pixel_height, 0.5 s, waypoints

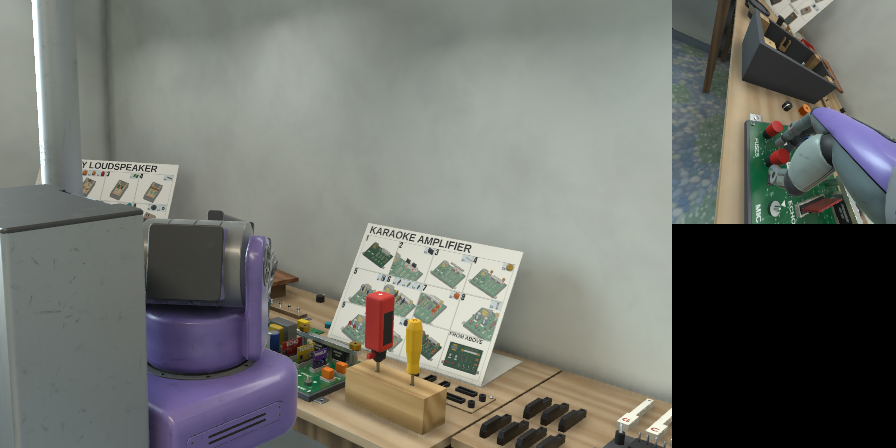R -181 592 1549, 1 100 -2, -20 2 98, 27, tips 15 27 122, 24 69 123, 6 68 123, -9 31 77, -18 32 69. Base. Camera 646, 1 21 98, 100 -3 0

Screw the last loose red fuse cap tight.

R245340055501374502501t500500501m500500500r500500500l500500501 B500500500
